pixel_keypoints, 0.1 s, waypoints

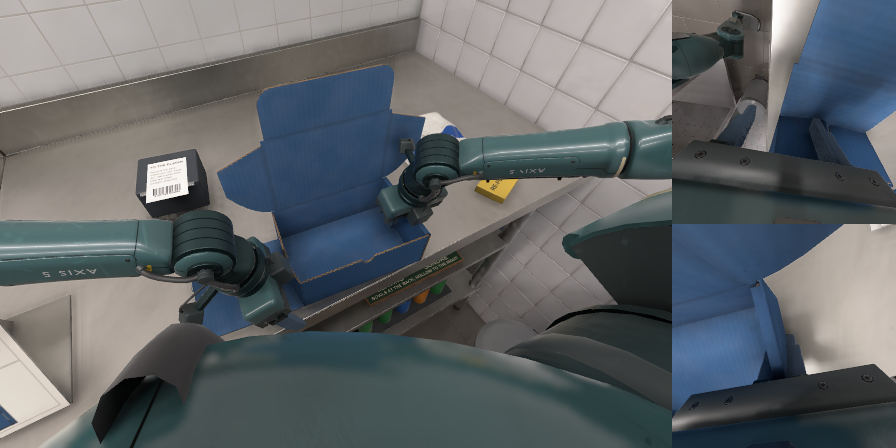R 120 -8 636, -11 39 92, 92 -31 24, 9. L -77 123 507, 31 48 82, -40 -72 57, 75. Base. Head -24 51. Camera 508, 0 -63 -78

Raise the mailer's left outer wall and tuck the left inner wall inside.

R579455510554497511562493508 L446553532469563521488630530 B500500500 E499498
